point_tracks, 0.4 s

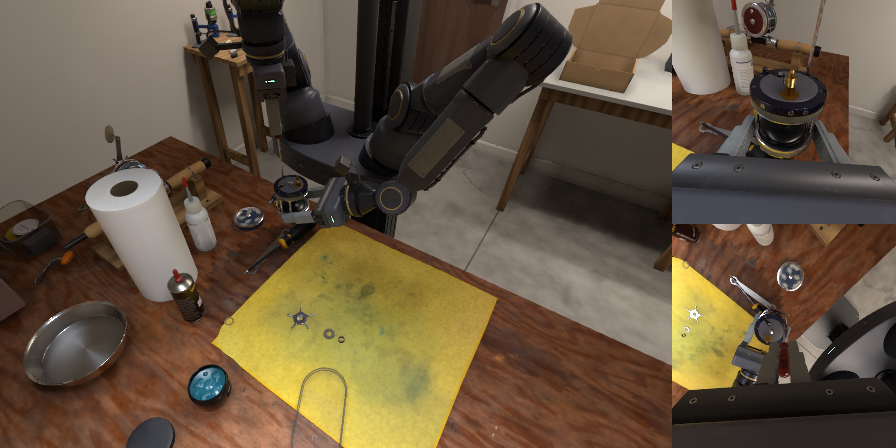R -114 -184 697, 1 73 69, -22 -67 71, 11. L -88 -39 799, -91 7 42, 27 -66 70, 69. Base. Camera 594, 0 -73 -69
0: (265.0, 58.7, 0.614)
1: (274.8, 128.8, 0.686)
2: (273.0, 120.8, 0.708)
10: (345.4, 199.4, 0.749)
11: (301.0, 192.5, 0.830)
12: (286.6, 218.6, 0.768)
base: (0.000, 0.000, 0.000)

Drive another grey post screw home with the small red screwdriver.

0: (266.4, 59.2, 0.613)
1: (280.1, 126.4, 0.692)
2: (270.5, 124.6, 0.698)
10: (345.5, 199.2, 0.749)
11: (300.3, 193.6, 0.826)
12: (287.5, 216.7, 0.771)
